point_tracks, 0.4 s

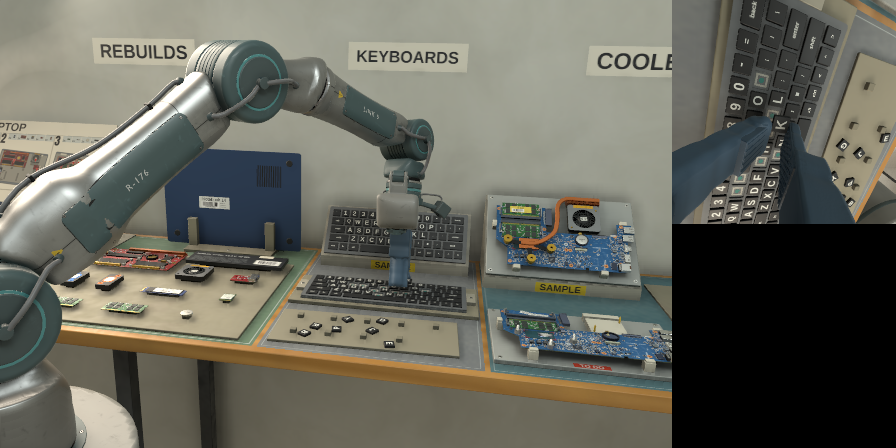R 111 99 1069, -6 100 -3, -21 -4 -98, 14. Base. Camera 427, 2 -96 -27
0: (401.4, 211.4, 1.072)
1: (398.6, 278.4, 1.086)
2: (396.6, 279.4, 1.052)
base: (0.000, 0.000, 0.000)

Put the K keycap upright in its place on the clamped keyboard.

0: (401.1, 216.0, 1.077)
1: (398.2, 282.7, 1.089)
2: (396.3, 283.7, 1.058)
